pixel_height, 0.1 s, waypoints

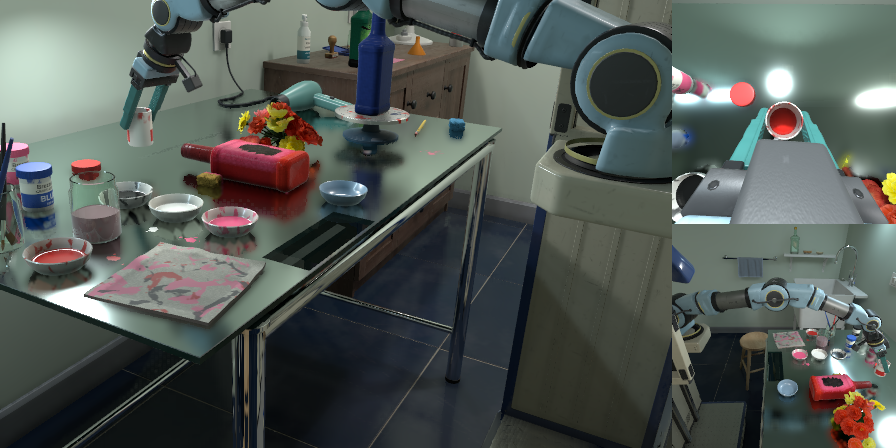R -365 308 1249, -41 86 30, 58 -1 82, 46. Camera 399, 2 37 93, 100 -5 0

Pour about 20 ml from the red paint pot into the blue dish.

R158097139500500500498
